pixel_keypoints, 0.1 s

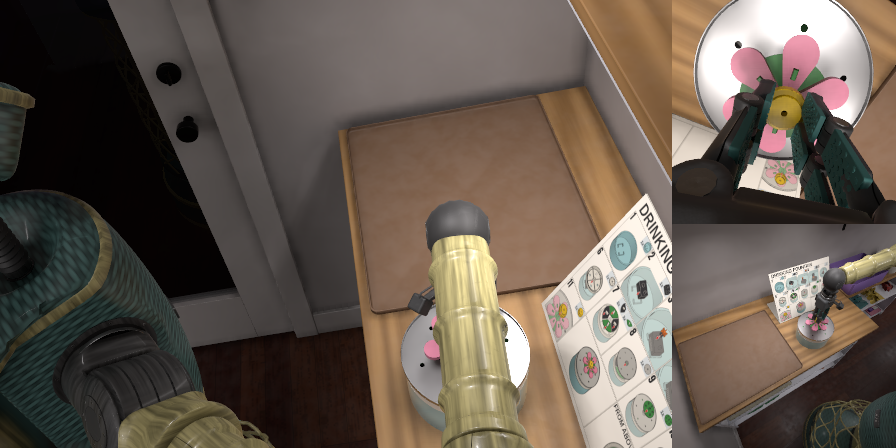R 199 161 1127, 16 65 74, -23 -70 67, 27. Base. Camera 1142, -16 -66 -74

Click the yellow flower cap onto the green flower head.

R623587502628661510623646494 B500500500
